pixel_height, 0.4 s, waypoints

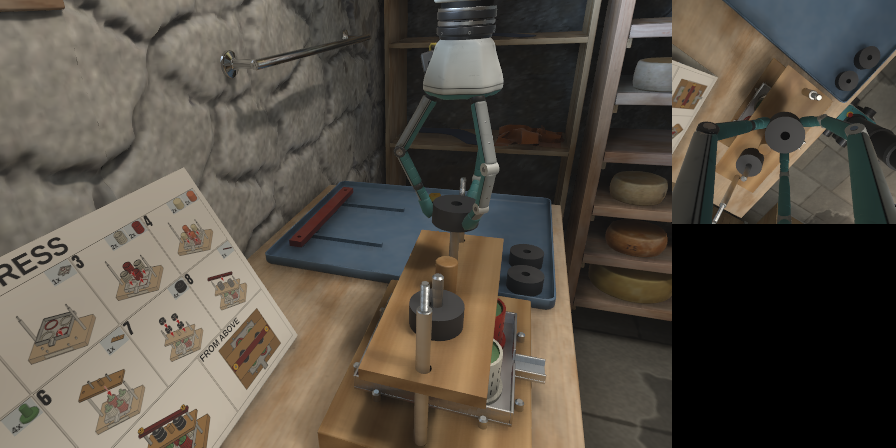R 136 239 515, 0 100 0, 97 0 -24, 48, tips 0 -29 198, 27 17 199, -26 16 200. Base. Camera 453, -3 43 90, 100 6 0

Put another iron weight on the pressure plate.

R452245163500500500485t500531490i456476481m544474479 B500500500
